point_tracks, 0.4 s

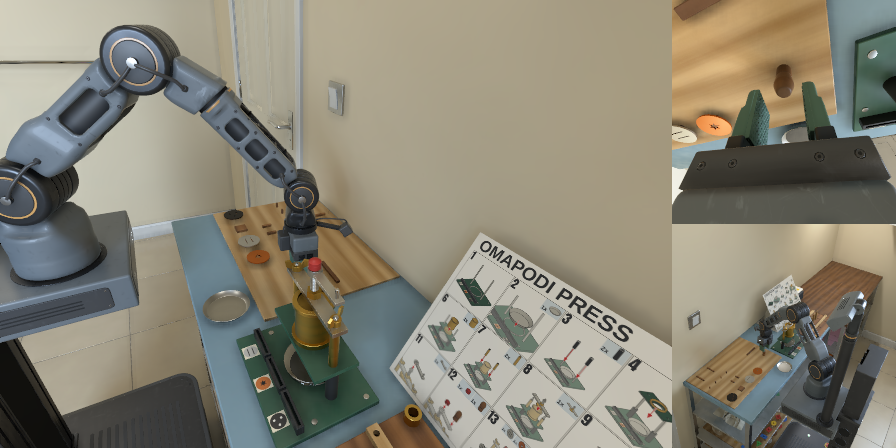R -81 95 802, -5 87 49, 32 48 -81, 38. Base. Camera 557, 5 -87 -49
0: (299.7, 218.8, 0.742)
1: (296.7, 257.6, 0.825)
2: (302.8, 272.3, 0.778)
base: (0.000, 0.000, 0.000)

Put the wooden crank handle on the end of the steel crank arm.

0: (299.7, 224.5, 0.749)
1: (296.7, 262.3, 0.832)
2: (302.7, 277.1, 0.785)
